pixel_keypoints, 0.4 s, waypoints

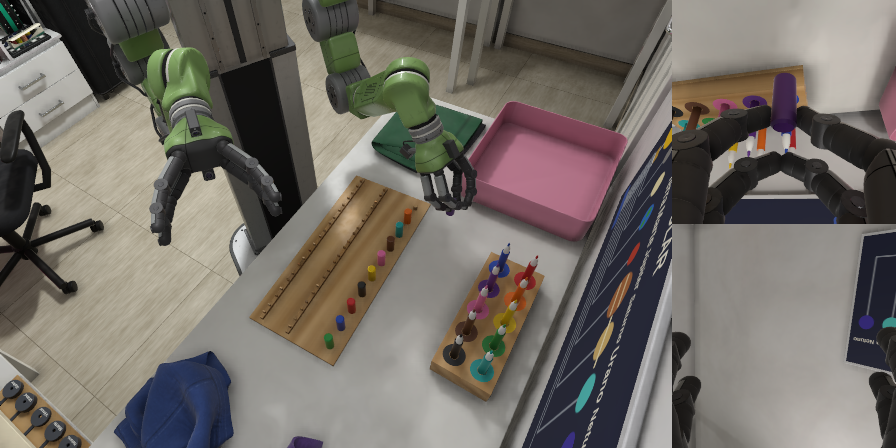R -152 -12 587, 34 85 -41, 93 -26 24, 126, tips 18 -74 147, 18 74 147, -18 74 147, -18 -74 147. L 242 -43 891, 47 80 37, 71 -59 38, 11, tips 18 13 146, 18 -14 146, -18 -7 143, -18 4 143. Base. Camera 1634, -7 -60 -80

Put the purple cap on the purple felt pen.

R363378500r500500500 L634434397662511402656521406t500486494i500519492m500510495r500490494 B500500500
